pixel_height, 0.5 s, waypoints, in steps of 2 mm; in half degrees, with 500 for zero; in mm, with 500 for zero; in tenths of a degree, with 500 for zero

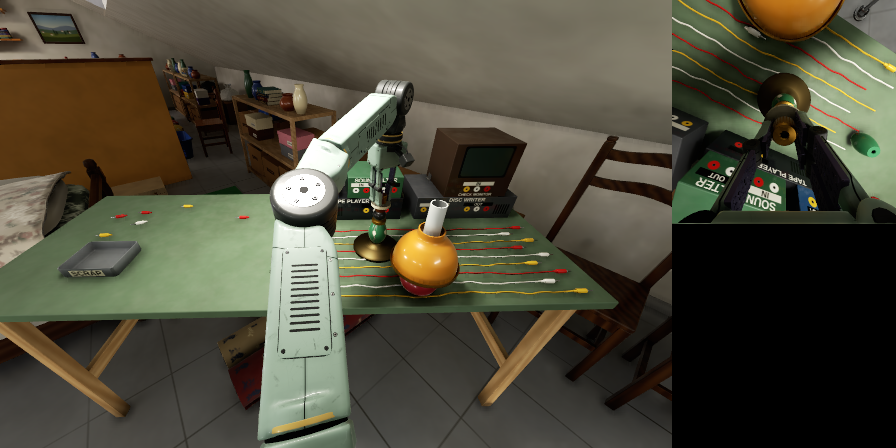R 128 339 616, 0 100 0, -88 0 -47, 28. Base. Camera 1308, 0 58 82, 100 0 0

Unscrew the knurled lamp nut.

R381194485500365500490 B500500500
